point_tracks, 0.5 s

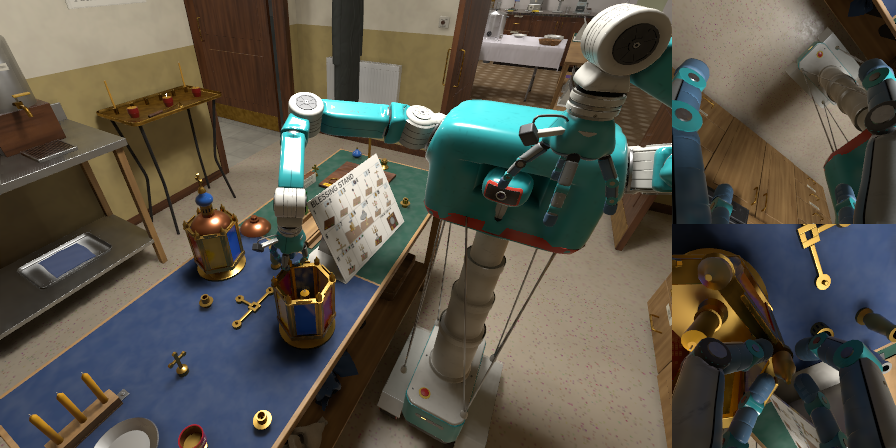R -127 102 944, -10 70 70, 18 -68 71, 27, tips 0 -20 123, 20 0 123, 0 20 123, -20 0 123. L 336 -46 534, 1 80 60, -86 -30 41, 126, tips 0 73 123, 73 0 123, 0 -73 123, -73 0 123. Base. Camera 1645, -1 -80 -60
0: (288.8, 229.9, 0.860)
1: (286.0, 267.0, 0.928)
2: (290.7, 253.9, 0.961)
3: (0.000, -0.020, 0.123)
4: (0.020, 0.000, 0.123)
5: (0.000, 0.020, 0.123)
6: (-0.020, 0.000, 0.123)
10: (586.8, 116.8, 0.462)
11: (503.0, 181.5, 0.564)
12: (609.4, 206.6, 0.504)
13: (0.000, 0.073, 0.123)
14: (0.073, 0.000, 0.123)
15: (0.000, -0.073, 0.123)
16: (-0.073, 0.000, 0.123)
base: (0.000, 0.000, 0.000)

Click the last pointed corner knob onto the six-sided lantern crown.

0: (287.1, 227.7, 0.864)
1: (286.1, 266.9, 0.925)
2: (291.0, 253.8, 0.961)
3: (0.000, -0.021, 0.123)
4: (0.022, 0.000, 0.123)
5: (0.000, 0.022, 0.123)
6: (-0.021, 0.000, 0.123)
10: (586.8, 116.8, 0.462)
11: (503.0, 181.5, 0.564)
12: (609.5, 206.7, 0.504)
